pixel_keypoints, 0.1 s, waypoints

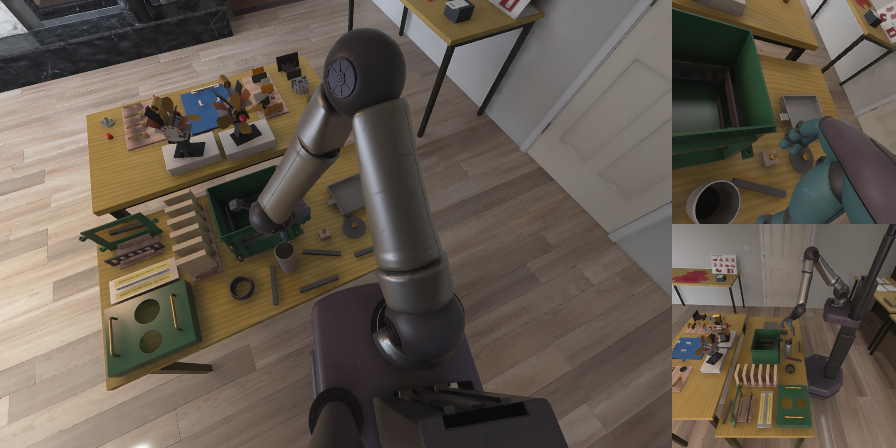R -130 6 833, -3 56 83, 30 -78 54, 76, tips 15 1 124, 24 92 125, 7 92 125, -10 40 66, -21 39 60. Base. Camera 982, 0 -47 -88

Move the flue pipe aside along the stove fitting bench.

R440507569436552578457515560t500500500i500501500m500500500r500500500l500500500 B500500500
